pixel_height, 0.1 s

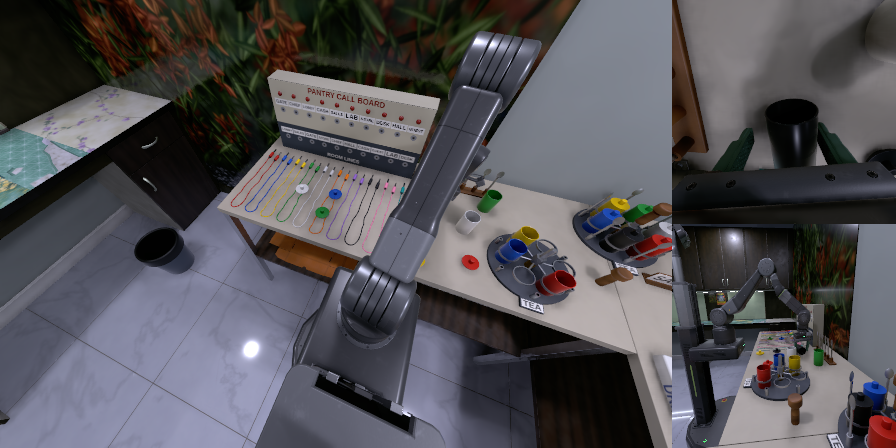R 387 677 579, -18 98 3, -14 0 -99, 76. Base. Camera 699, 0 82 57, 100 0 0

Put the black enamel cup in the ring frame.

R434200021503500519500 B500500500
